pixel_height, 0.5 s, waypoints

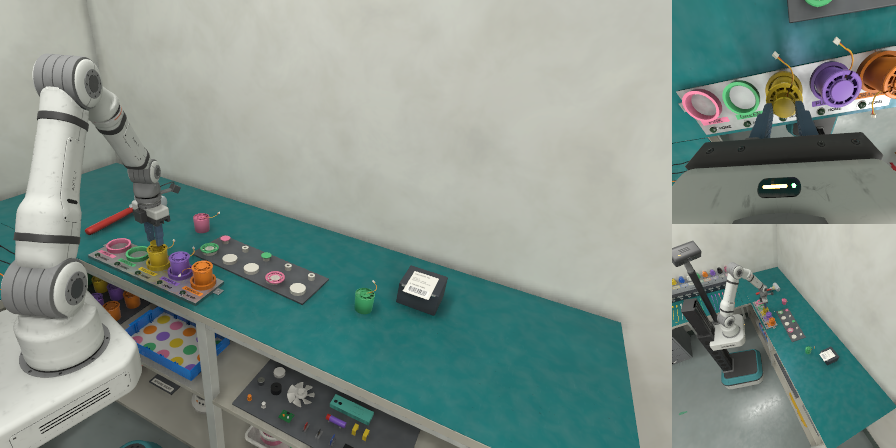R -503 702 1101, 0 100 0, 84 0 -54, 32. Base. Camera 807, 3 48 87, 100 -7 0

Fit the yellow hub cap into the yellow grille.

R155243089500500500468 B500500500
